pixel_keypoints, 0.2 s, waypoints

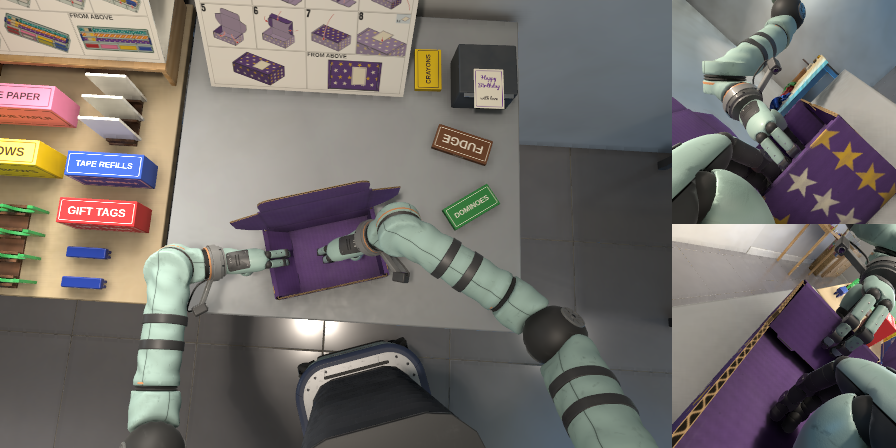R 11 65 955, 0 19 98, -99 10 -2, 26, tips 13 20 104, 18 58 105, 4 59 104. L -119 77 928, 43 8 90, -88 27 40, 28, tips 12 -20 104, 18 -61 105, 3 -60 105. Base. Camera 1745, 0 -19 -98

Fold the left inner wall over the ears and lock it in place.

R505536508518546507492550508t500501500i500501500m499500500 L408554501430560502448552509t500499500i500500500m500500500 B500500501
